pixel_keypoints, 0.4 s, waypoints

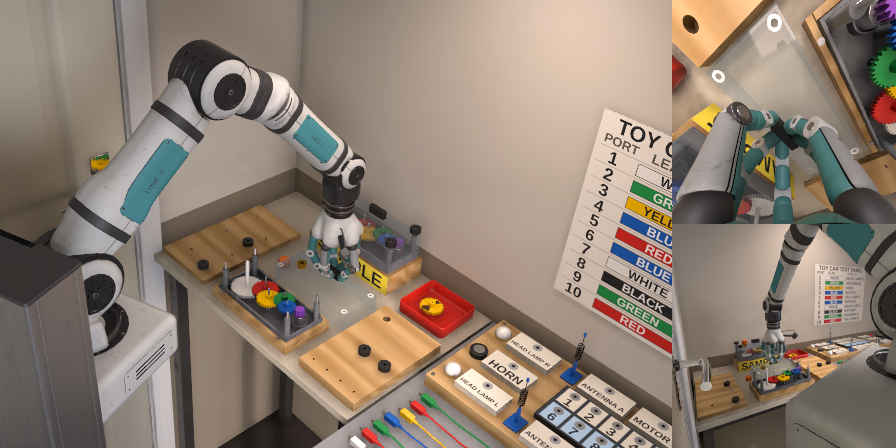R -4 96 1719, -7 81 58, -68 -46 57, 23, tips 0 -24 145, 11 -2 146, 11 12 144, -12 13 145, -12 -2 146. Base. Camera 1928, 7 -82 -58

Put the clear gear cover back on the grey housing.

R501493498501568501493559495t500518490i471505478m483484485r518482484l528503480
